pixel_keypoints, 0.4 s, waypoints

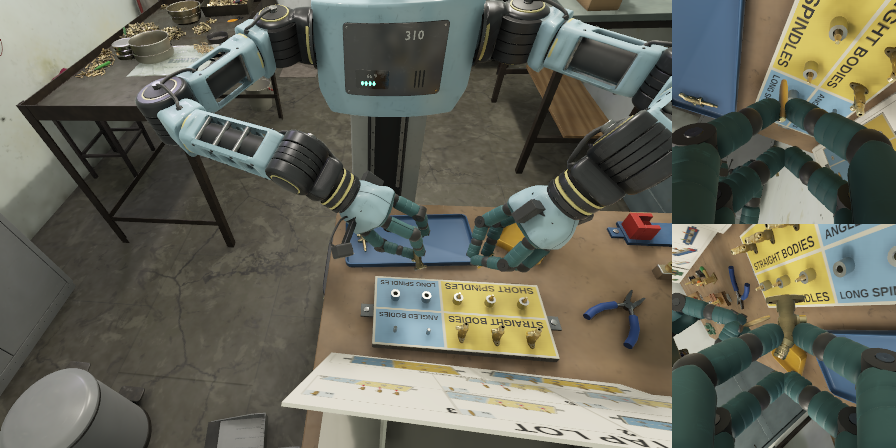R 126 26 559, 81 49 32, -47 24 85, 4, tips 19 -7 129, 19 13 130, -19 5 129, -19 -5 130. L 224 47 542, -45 56 70, 23 83 -51, 1, tips 19 8 131, 19 -9 131, -19 -5 130, -19 6 131. Base. Camera 567, -6 -67 -74

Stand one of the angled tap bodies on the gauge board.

R528519441594578453591565446t500521488i500467478m500470478r500531477 L715483456664570475662556476t500490496i500516493m500514493r500488494 B500500500
